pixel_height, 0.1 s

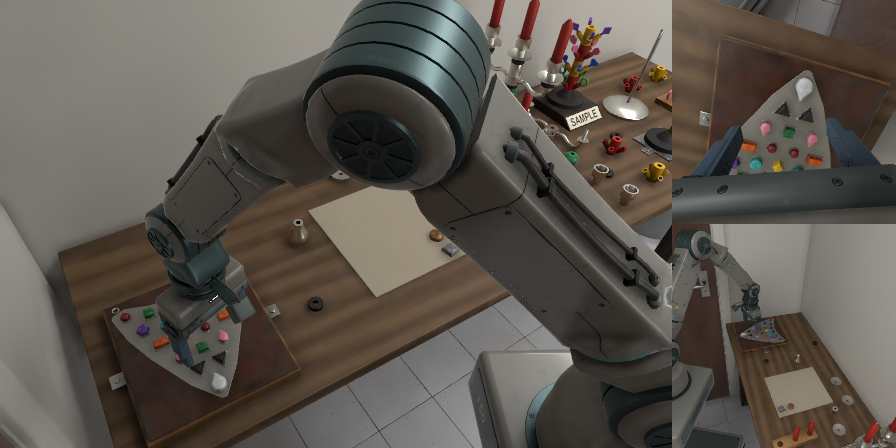R -163 652 416, -1 100 -1, -63 -1 -78, 89. Base. Camera 746, 2 71 70, 100 -2 0

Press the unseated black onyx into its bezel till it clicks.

R208325117500518500521 B500500500
